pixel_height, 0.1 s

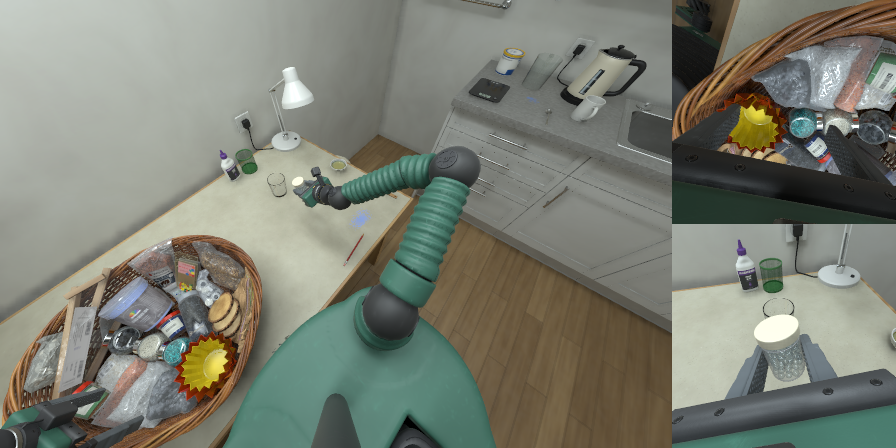R -135 660 589, -57 53 63, 67 -15 73, 41. L -474 619 -77, 11 98 19, -92 3 39, 110. Base. Camera 844, 0 84 54, 100 0 0

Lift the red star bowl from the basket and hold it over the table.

R308184153503502512495 L127401210503518498500 B500500500
